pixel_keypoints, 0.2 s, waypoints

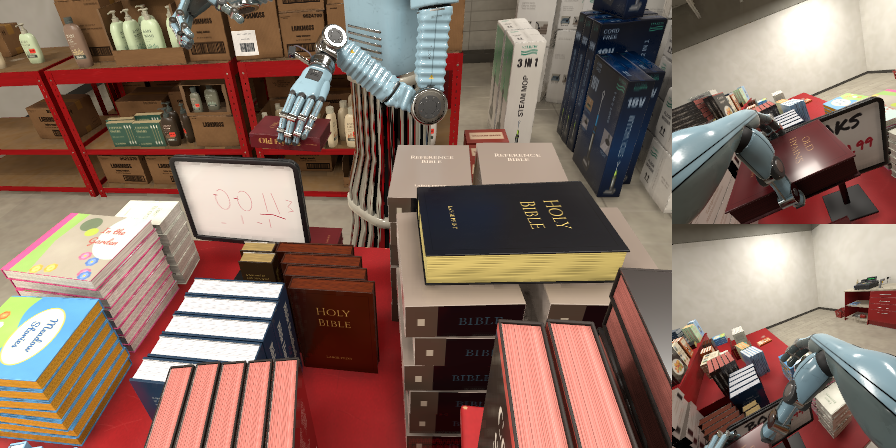R -277 -447 1035, 62 78 -11, -72 51 -46, 108, tips 16 23 126, 25 155 127, 7 155 127, -11 156 122, -28 156 103. L -105 -227 1093, -24 82 51, 20 -47 86, 102, tips 16 -32 127, 25 -151 127, 6 -151 127, -11 -153 122, -27 -153 105. Camera 1597, -9 -81 -58

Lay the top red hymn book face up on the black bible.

R348150500 L467268448463338447449356454t501485501i500514503m500507501r500503501l500501501
